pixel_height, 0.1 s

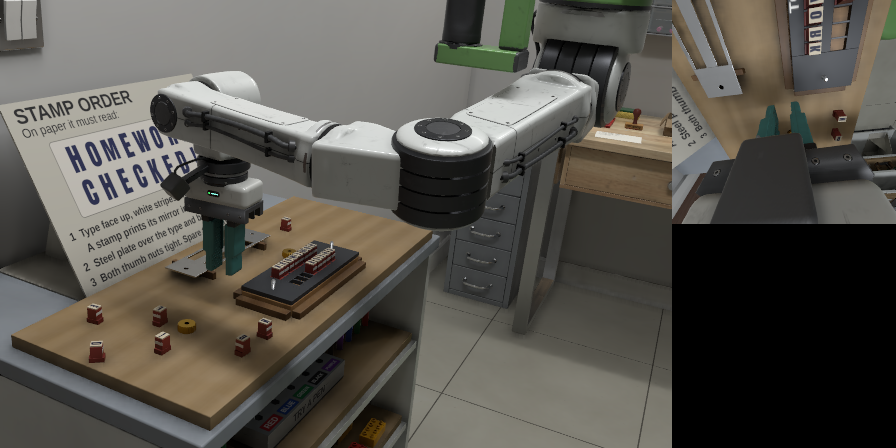R -129 405 891, 1 100 1, 91 -1 -41, 21. Base. Camera 487, 2 35 93, 100 -7 0

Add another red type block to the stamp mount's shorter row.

R179267082500496501500 B500500500
